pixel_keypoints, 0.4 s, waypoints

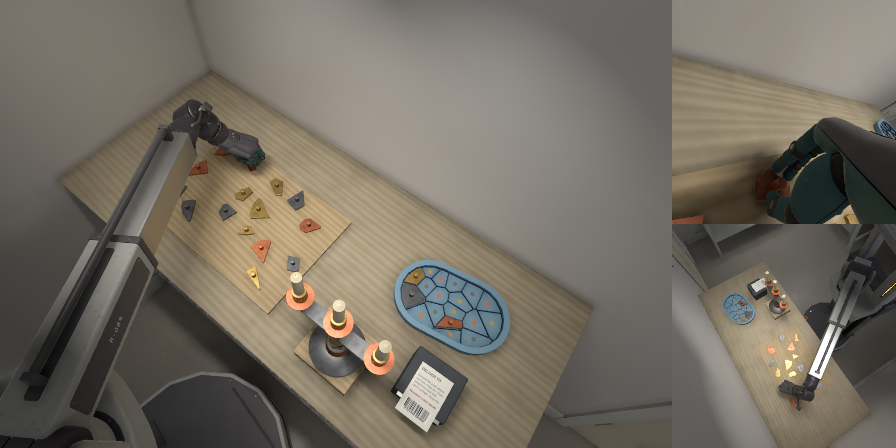R -257 -191 1181, -1 48 88, 100 -3 3, 20, tips 15 30 122, 24 65 123, 6 65 123, -8 31 78, -18 32 70. Base. Camera 971, 1 -49 -87

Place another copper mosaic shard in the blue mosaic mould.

R406363500409404500419403500t500504501i500493499m500494500r500500499l500500500
